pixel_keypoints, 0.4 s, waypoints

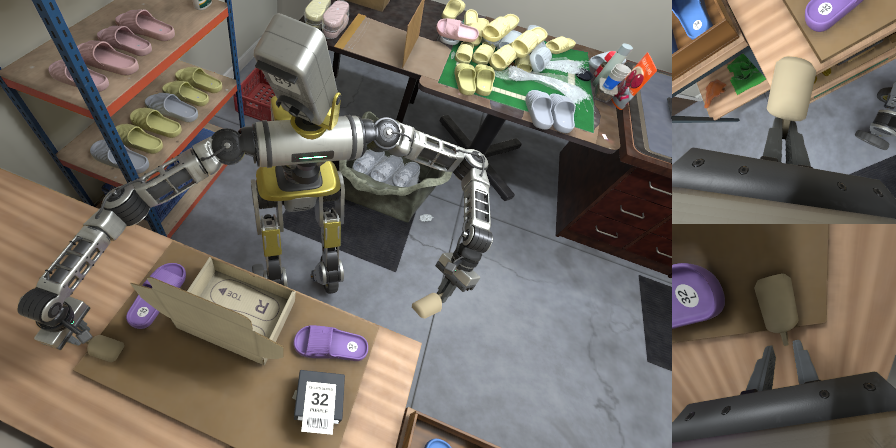R -666 288 988, -15 54 82, -27 78 -56, 26. L 305 211 1101, -33 82 46, -51 -57 65, 7. Base. Camera 1912, 11 -56 -82

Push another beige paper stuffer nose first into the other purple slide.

R235653539257661535247685536 L624559501601603498606610503 B500500500
